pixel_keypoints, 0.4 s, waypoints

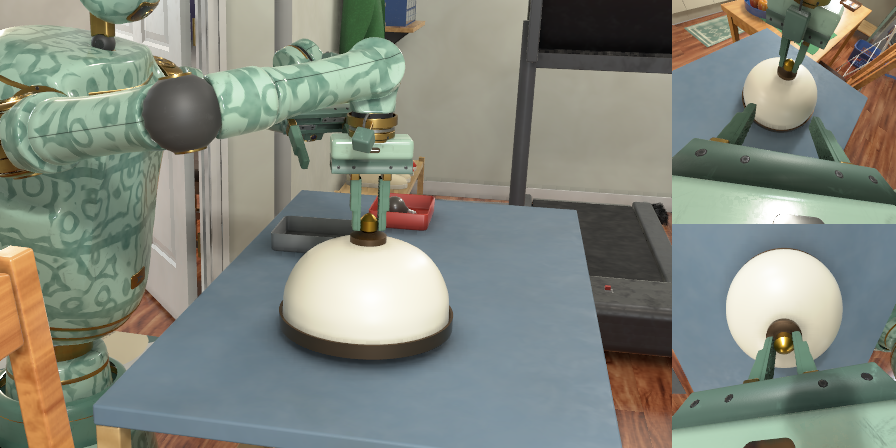R 46 -4 1259, -2 96 29, -100 0 -7, 24. L -9 -103 1398, 25 79 -56, -94 7 -32, 75. Base. Camera 526, 2 -96 -29

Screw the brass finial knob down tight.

R534370500555495500509495500 L475318500464403500522398499 B500500500
